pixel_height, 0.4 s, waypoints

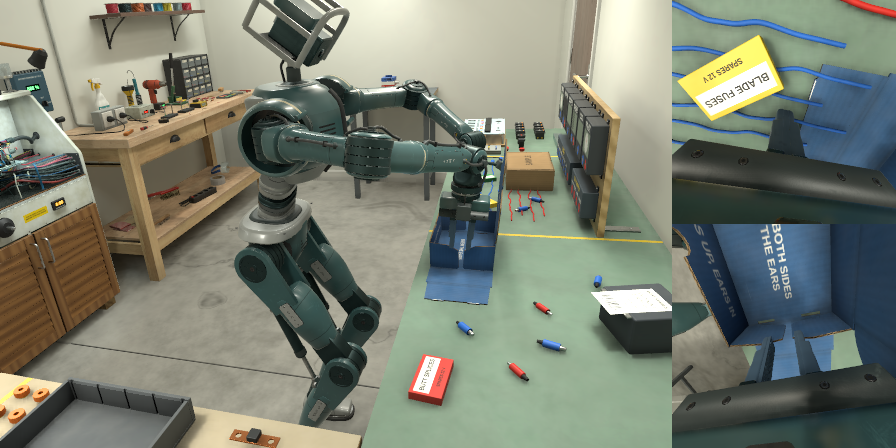R 259 531 1092, -7 100 2, 96 8 -27, 27. L 381 595 1480, 0 100 0, -31 0 -95, 0. Base. Camera 607, -3 39 92, 100 8 0

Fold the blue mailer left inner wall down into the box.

R460245068500500500502 L469209009500499500500 B500500500
